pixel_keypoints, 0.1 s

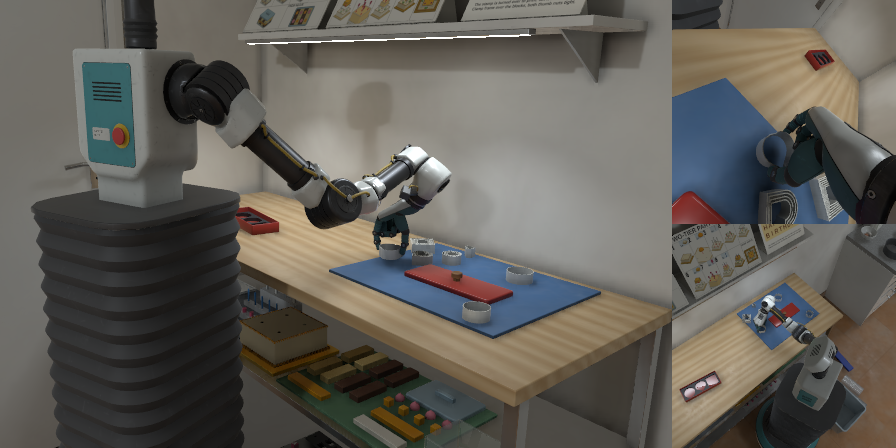R 142 60 1621, -1 97 25, -80 -16 57, 36, tips 15 12 125, 15 82 126, 7 43 70, -10 40 62, -22 39 56. Base. Camera 500, 1 -97 -25

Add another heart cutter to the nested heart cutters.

R556454496560524498548519494t500505500i500495500m500500497r500500499l501501499
